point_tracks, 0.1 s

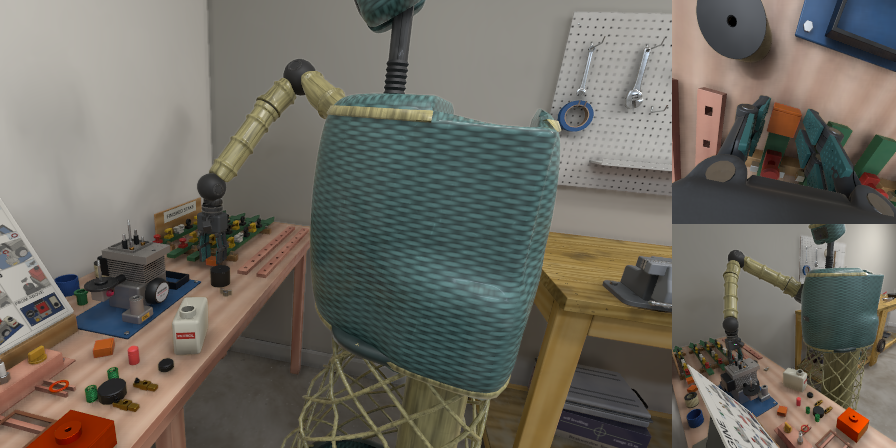R -408 105 1186, -8 96 28, -98 -13 17, 46. Base. Camera 529, 7 -95 -29
0: (211.6, 219.9, 1.152)
1: (221.4, 255.9, 1.181)
2: (203.2, 253.0, 1.192)
base: (0.000, 0.000, 0.000)

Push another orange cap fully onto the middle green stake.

0: (211.3, 208.3, 1.136)
1: (221.5, 244.9, 1.166)
2: (202.7, 242.4, 1.175)
